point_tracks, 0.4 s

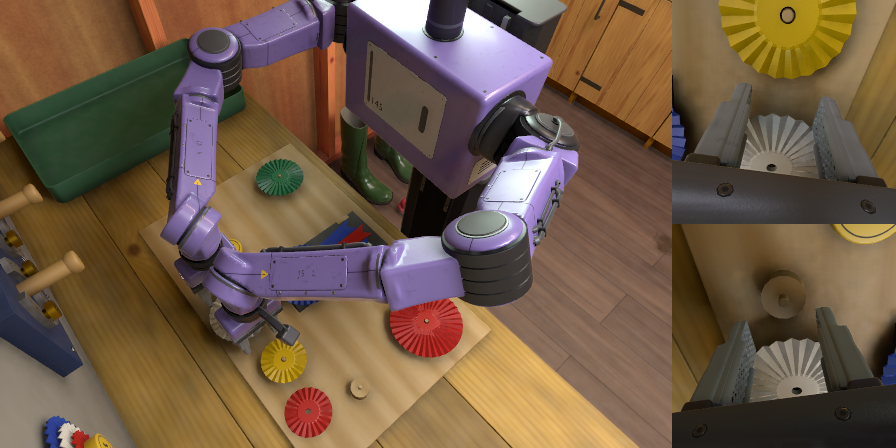R -218 121 884, 0 57 82, 75 -54 38, 48. L -138 195 833, 0 58 82, -75 54 -38, 49. Base. Camera 836, 0 -57 -82
0: (203.9, 254.5, 0.785)
1: (202.8, 298.6, 0.871)
2: (233.7, 276.9, 0.896)
10: (246.0, 304.2, 0.735)
11: (240.5, 346.3, 0.820)
12: (272.2, 321.8, 0.846)
base: (0.000, 0.000, 0.000)

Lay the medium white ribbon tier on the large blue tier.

0: (201.0, 247.1, 0.765)
1: (200.3, 293.1, 0.850)
2: (231.9, 271.1, 0.876)
10: (243.1, 297.3, 0.714)
11: (237.8, 340.9, 0.800)
12: (270.1, 316.1, 0.825)
